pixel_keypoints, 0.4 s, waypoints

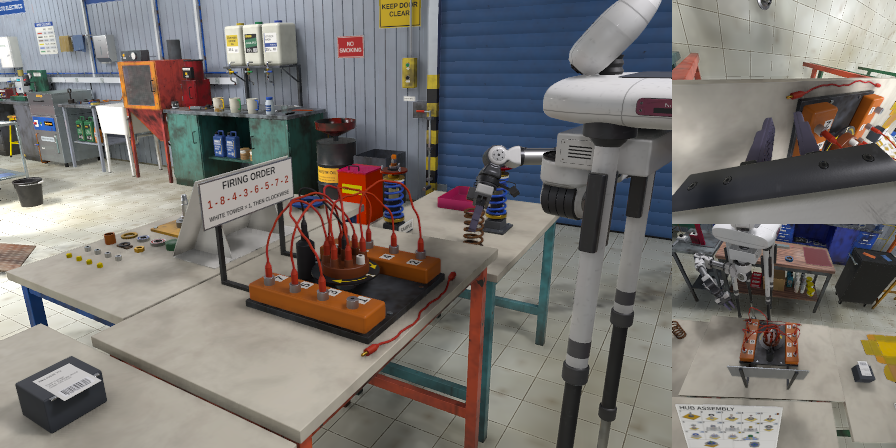R 409 9 1632, -33 94 -9, -20 -16 -97, 28. Base. Camera 662, -4 -95 -31

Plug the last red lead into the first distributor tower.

R647447500 B486557501
